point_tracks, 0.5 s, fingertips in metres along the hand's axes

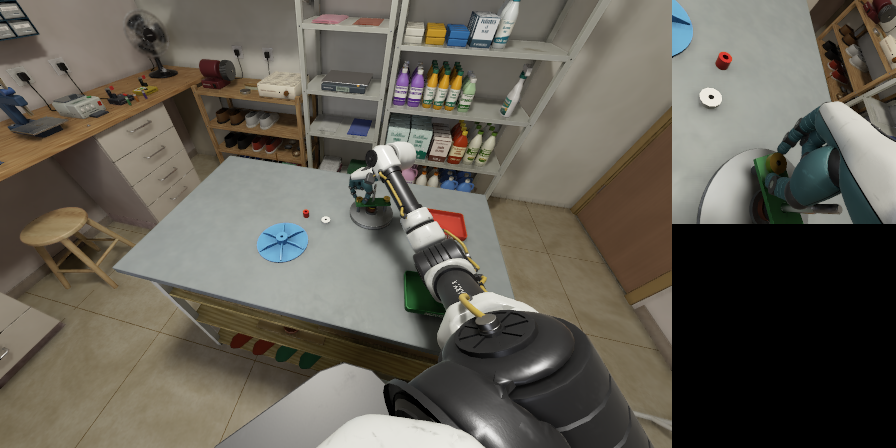R 83 -92 830, 1 68 73, -75 -48 45, 14, tips 16 27 124, 16 67 125, 6 45 62, -10 43 55, -22 42 51. Base. Head -33 45. Camera 1460, 1 -69 -73
0: (361.5, 167.0, 0.742)
1: (362.9, 198.6, 0.823)
2: (355.1, 194.4, 0.838)
3 thumb: (0.016, 0.027, 0.124)
4 index: (0.016, 0.067, 0.125)
5 middle: (0.006, 0.045, 0.062)
6 ring: (-0.010, 0.043, 0.055)
7 little: (-0.022, 0.042, 0.051)
base: (0.000, 0.000, 0.000)
head: (-0.576, 0.784)

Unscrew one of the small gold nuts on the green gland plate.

0: (352.0, 168.0, 0.745)
1: (359.1, 200.0, 0.818)
2: (357.8, 193.3, 0.843)
3 thumb: (0.015, 0.025, 0.124)
4 index: (0.015, 0.068, 0.125)
5 middle: (0.006, 0.044, 0.072)
6 ring: (-0.010, 0.041, 0.061)
7 little: (-0.021, 0.040, 0.056)
